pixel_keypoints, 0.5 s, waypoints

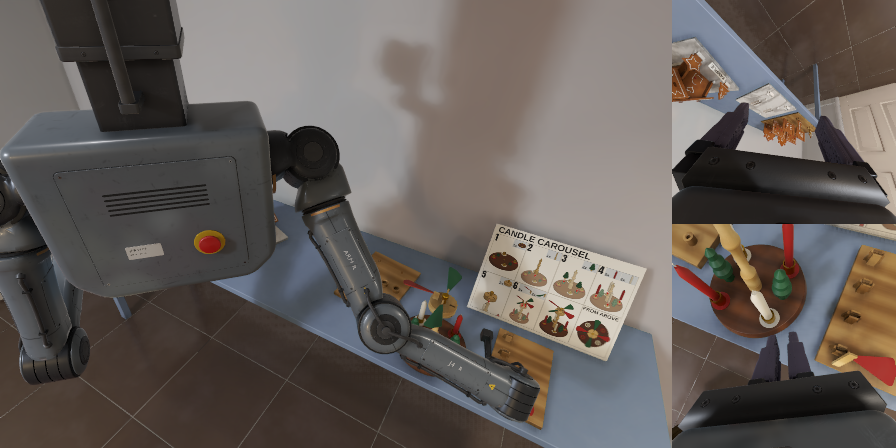R 343 387 987, -2 30 95, 100 -1 2, 16. L -627 22 1095, -20 34 92, -96 14 -26, 94. Base. Camera 1755, 4 -80 -59

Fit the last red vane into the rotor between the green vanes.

R663709512629720494638708509 L274488500267514500309506500
